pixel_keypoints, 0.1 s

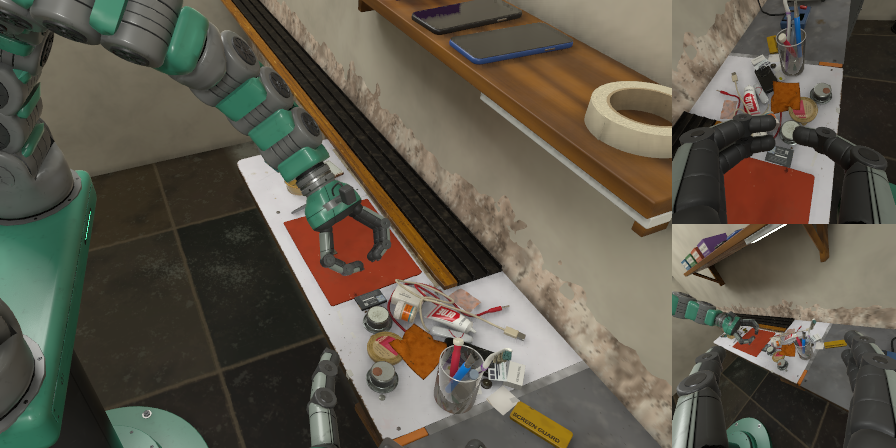R 54 169 506, 41 -34 85, 82 53 -19, 126, tips 0 -75 146, 12 74 147, -12 74 147. L 54 67 907, 54 84 5, -78 52 -35, 16, tips 0 17 129, 12 -16 131, -12 -16 131. Camera 761, 0 -76 -65

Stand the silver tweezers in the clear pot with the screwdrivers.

R505895500 L494439531508546540530533535t500500500i500500500m500500500
